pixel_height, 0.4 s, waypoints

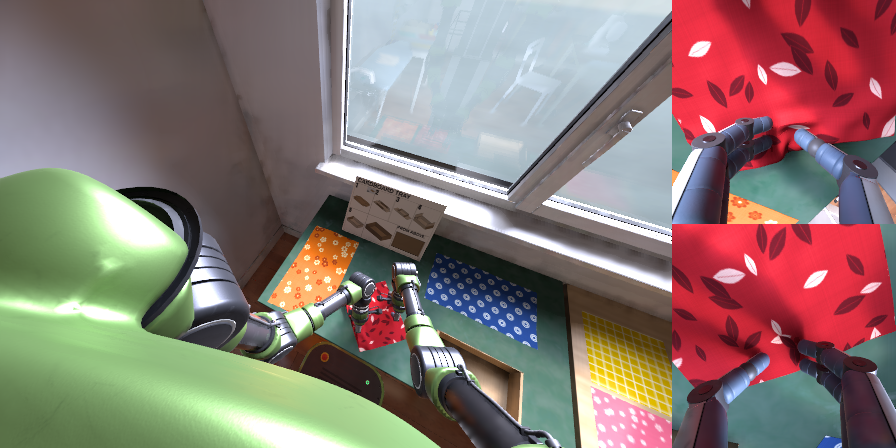R 241 992 244, -1 100 1, 3 -1 100, 31, tips 0 -25 145, 12 23 147, -12 24 147. L 87 993 201, 0 100 2, -3 2 -100, 23, tips 0 20 144, 12 -20 145, -12 -20 145. Base. Camera 1010, 0 83 56, 100 0 0

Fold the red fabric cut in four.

R391307015501500500486t500506500i500492500m500492500 L356318015501500500477t500472488i500524492m500524492 B500500500
